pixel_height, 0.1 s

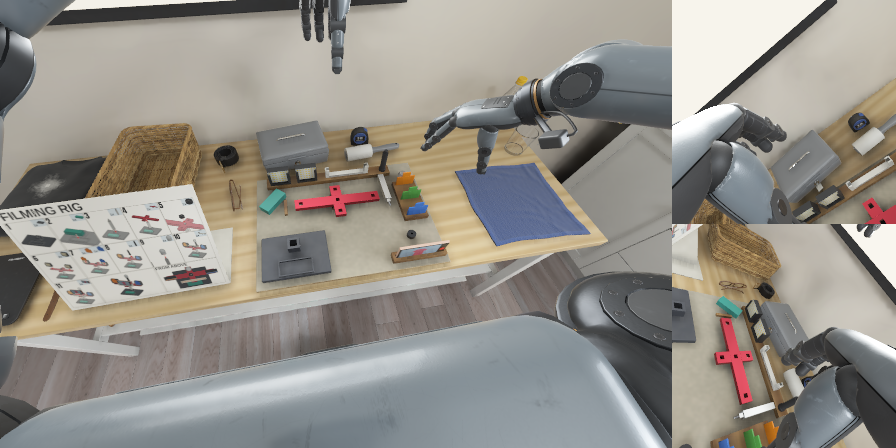R 243 357 388, 0 100 7, -80 -5 60, 96, tips 17 -13 122, 29 106 123, 6 107 125, -18 107 121. L -9 205 488, 0 100 0, 17 0 -98, 96, tips 17 13 122, 29 -106 123, 6 -107 125, -18 -107 121. Base. Head -10 58. Camera 703, 0 85 53, 100 0 0

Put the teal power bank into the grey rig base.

R452163337496486498500t500500500i500500500m500500500r500500500 L330047498 B500500500 E500499
